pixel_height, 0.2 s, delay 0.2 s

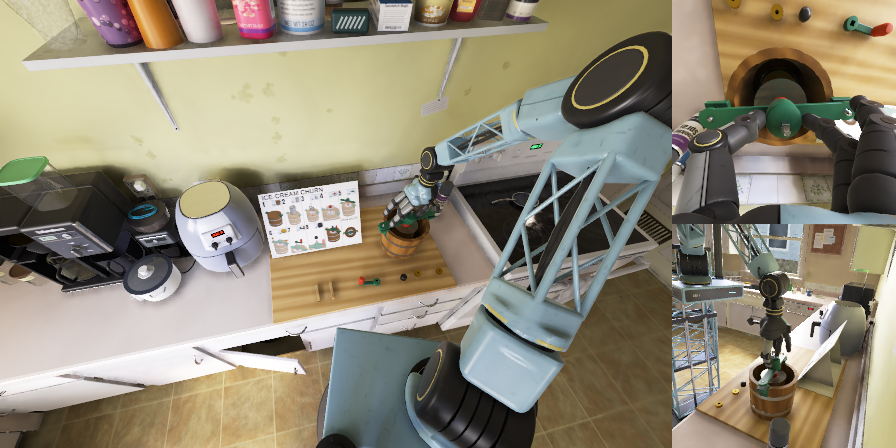R 303 788 642, -7 100 0, -96 -7 -26, 47, tips 0 -36 176, 30 94 176, 0 34 178, -30 95 176. Camera 1027, 0 80 60, 100 0 0

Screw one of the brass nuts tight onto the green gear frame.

R422230247509438502505t500498500i500520489m500503500r500517491
